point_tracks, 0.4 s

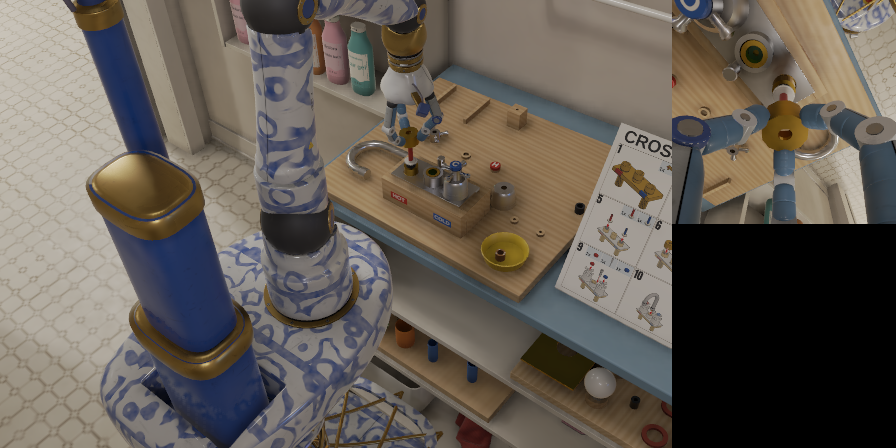R 133 -165 1407, 11 70 71, -95 -13 27, 29, tips 0 -21 146, 19 11 146, -21 12 146. Base. Camera 1799, -10 -71 -70
0: (405.6, 76.9, 1.322)
1: (421.5, 133.2, 1.400)
2: (395.2, 130.6, 1.413)
3: (0.000, -0.021, 0.146)
4: (0.019, 0.011, 0.146)
5: (-0.021, 0.012, 0.146)
base: (0.000, 0.000, 0.000)

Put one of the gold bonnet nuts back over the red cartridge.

0: (409.4, 82.1, 1.328)
1: (418.6, 138.0, 1.409)
2: (400.4, 135.7, 1.417)
3: (0.000, -0.003, 0.138)
4: (-0.004, -0.002, 0.133)
5: (0.001, -0.001, 0.134)
